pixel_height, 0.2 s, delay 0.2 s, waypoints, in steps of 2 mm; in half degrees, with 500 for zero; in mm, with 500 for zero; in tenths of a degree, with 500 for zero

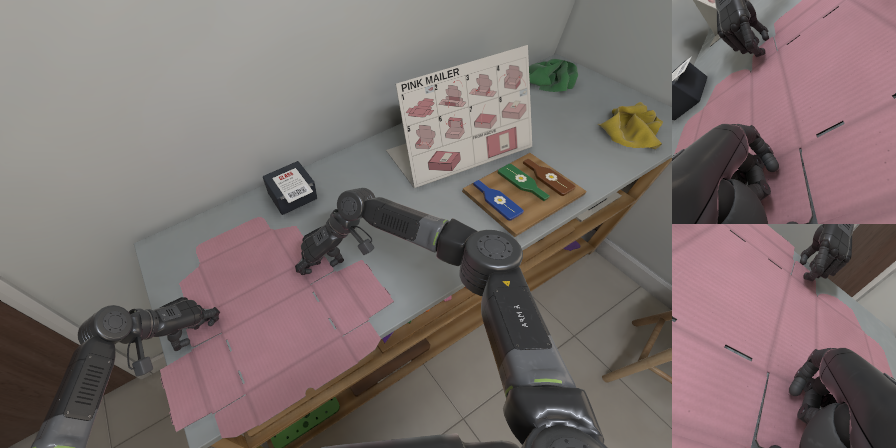R -103 808 489, -4 100 -1, -94 -4 -34, 32, tips 16 14 108, 16 78 107, 6 44 75, -10 40 66, -22 39 60. L -383 808 327, 3 100 3, -76 4 -65, 32, tips 16 -14 108, 16 -78 108, 6 -44 74, -10 -40 66, -21 -39 60. Base. Camera 1561, -6 78 62, 100 8 0

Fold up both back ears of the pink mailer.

R313264393500501501495t501504497i500499500m500500500r500500500l500500500 L201324393500500500496t501496498i500501500m500500499r500500500l500500500 B500500500
